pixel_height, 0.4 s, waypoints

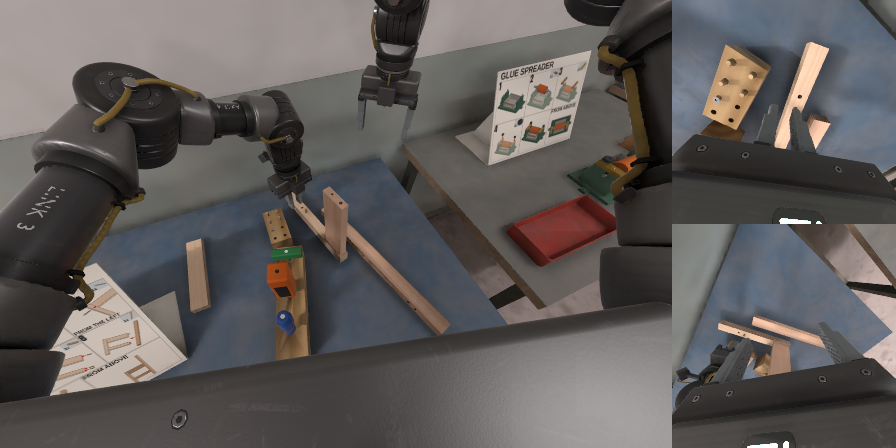R 110 340 504, 1 100 0, 95 -1 -31, 92. L -124 561 460, 0 100 0, 74 0 67, 18. Base. Camera 658, 0 83 56, 100 0 0

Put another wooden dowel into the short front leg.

R381127318500500500500 L274203100500500500500 B500500500
